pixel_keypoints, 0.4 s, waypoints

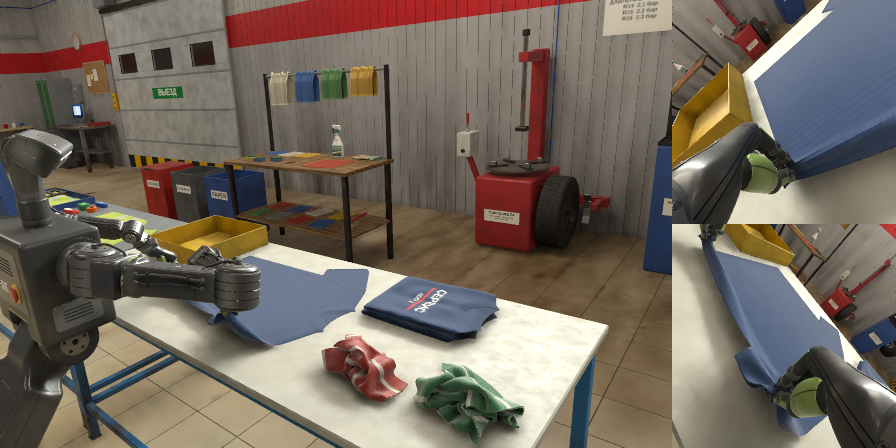R -311 250 1416, 7 96 29, 24 -29 92, 0, tips 15 40 125, 22 52 126, 2 48 125, -13 47 121, -28 49 109. L -614 199 1816, 2 97 23, -65 19 -73, 0, tips 16 -38 126, 21 -52 126, 5 -52 126, -12 -47 122, -28 -49 109. Base. Camera 729, -6 -96 -29

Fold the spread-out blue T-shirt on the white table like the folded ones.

R395545510397606508402600513t505538480i497476488m503490495r500500500l500500500 L333525506332573503337571503t505459478i497522489m500511494r500500500l500500500 B500500500
